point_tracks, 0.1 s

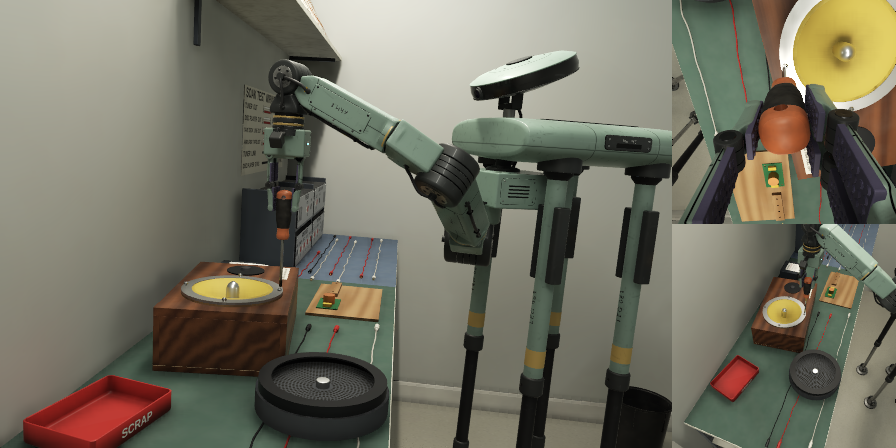R -105 -45 1161, -6 99 15, -98 -9 20, 31. Base. Camera 462, 7 -99 -15
0: (286.6, 141.7, 1.143)
1: (295.7, 201.9, 1.156)
2: (271.8, 199.8, 1.166)
base: (0.000, 0.000, 0.000)

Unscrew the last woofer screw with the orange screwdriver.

0: (286.1, 141.7, 1.143)
1: (286.5, 201.5, 1.154)
2: (280.0, 200.3, 1.167)
